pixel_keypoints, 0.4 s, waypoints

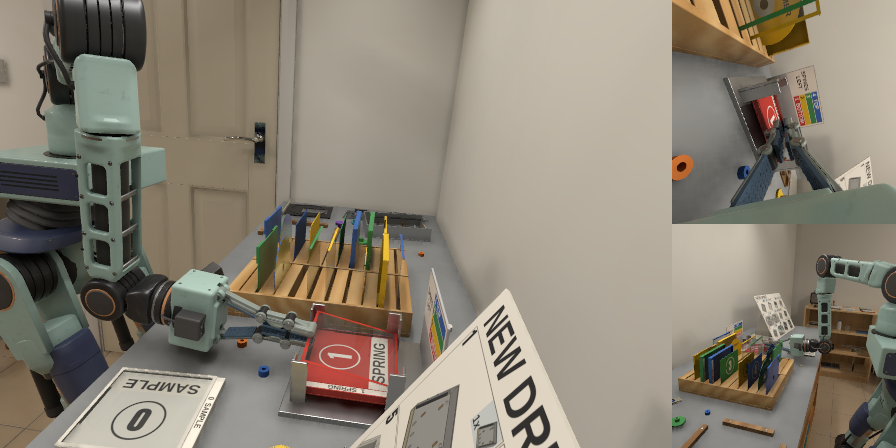R -49 155 572, 98 21 -6, 18 -94 -30, 4. Base. Camera 1178, 7 -95 -29

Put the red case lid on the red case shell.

R383635501462680504466647498 B500500500
